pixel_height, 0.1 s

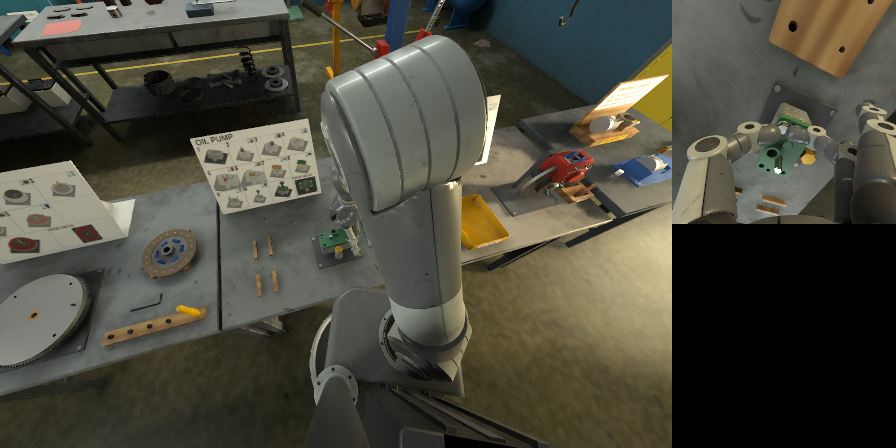R 35 709 392, 0 100 0, 60 0 -80, 5, tips 0 -16 158, 30 101 174, 0 12 160, -30 96 176. Base. Head 8 60. Camera 791, 0 87 50, 100 0 0

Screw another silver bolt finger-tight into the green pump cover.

R344227083500540500495t500506496i500500500m500490494r500499501 B500500500 E500500
